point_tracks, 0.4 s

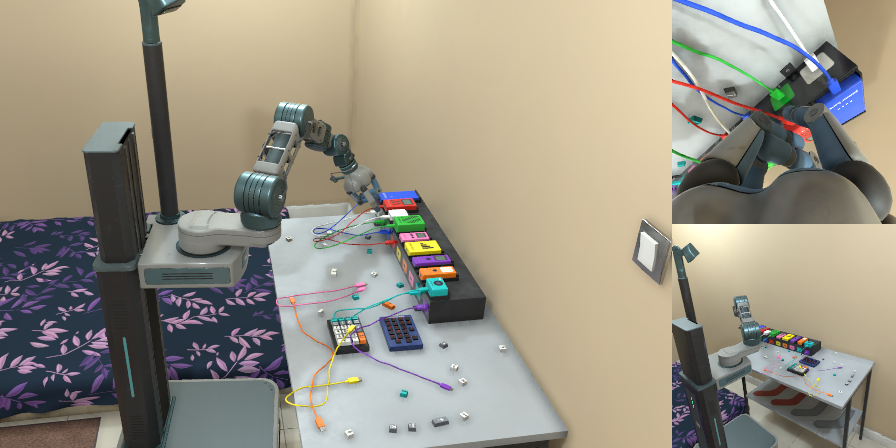R 132 -65 2337, 51 73 45, 84 -55 -7, 0, tips 0 21 128, 11 0 159, 0 -19 95, -15 0 161. Base. Camera 1115, 2 -89 -46
0: (355.9, 177.3, 2.283)
1: (371.1, 205.6, 2.337)
2: (376.0, 202.4, 2.336)
3: (0.000, 0.021, 0.128)
4: (0.011, 0.000, 0.159)
5: (0.000, -0.019, 0.095)
6: (-0.015, 0.000, 0.161)
base: (0.000, 0.000, 0.000)

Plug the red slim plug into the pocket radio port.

0: (357.4, 177.2, 2.283)
1: (372.4, 205.6, 2.337)
2: (377.3, 202.4, 2.336)
3: (0.000, 0.027, 0.122)
4: (-0.002, 0.000, 0.152)
5: (0.000, -0.023, 0.098)
6: (-0.001, 0.000, 0.154)
